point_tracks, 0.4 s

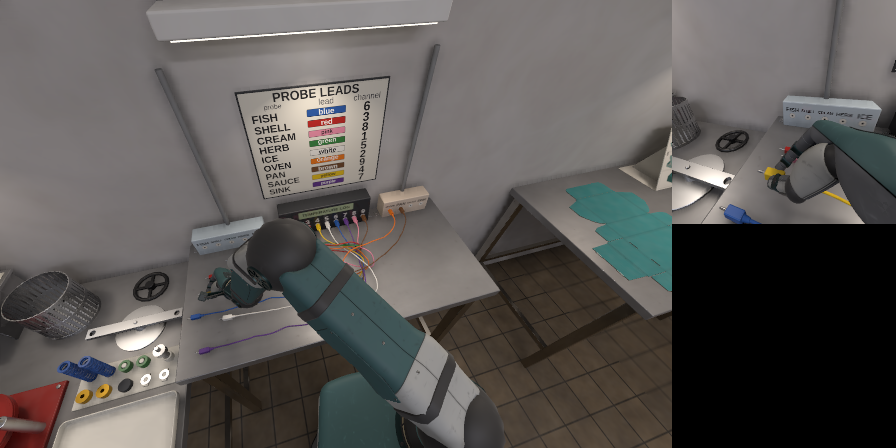R -391 211 818, -65 62 44, -23 -72 66, 1, tips 16 35 124, 16 57 126, 7 44 63. Base. Head 0 48. Camera 1660, 0 -67 -74
0: (226.4, 270.7, 0.765)
1: (207.8, 294.6, 0.812)
2: (208.4, 288.6, 0.825)
3: (0.016, 0.035, 0.124)
4: (0.016, 0.057, 0.126)
5: (0.007, 0.044, 0.063)
base: (0.000, 0.000, 0.000)
head: (-0.009, 0.839)

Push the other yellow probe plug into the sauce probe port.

0: (251.4, 252.4, 0.743)
1: (230.2, 275.7, 0.794)
2: (231.5, 270.2, 0.808)
3: (0.018, 0.062, 0.112)
4: (0.022, 0.028, 0.111)
5: (0.007, 0.045, 0.062)
head: (-0.009, 0.837)
